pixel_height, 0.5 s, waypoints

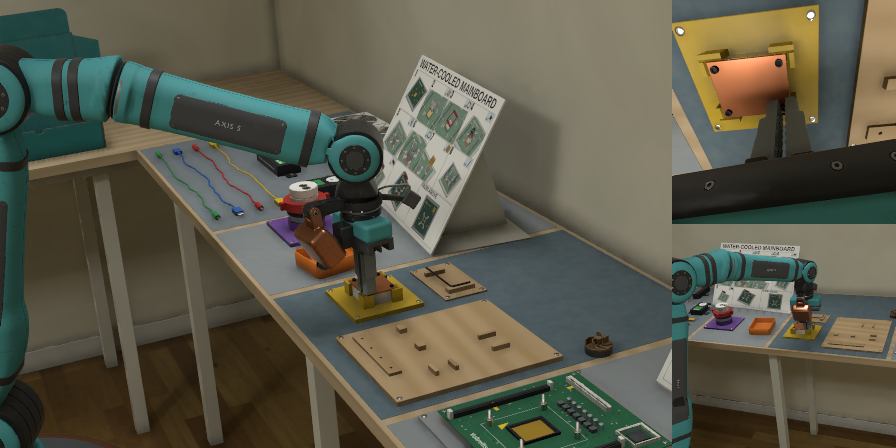R -11 728 1634, 0 100 0, 48 0 -87, 5. Camera 763, -3 35 93, 100 8 0

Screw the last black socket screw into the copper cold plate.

R366284035500460501515
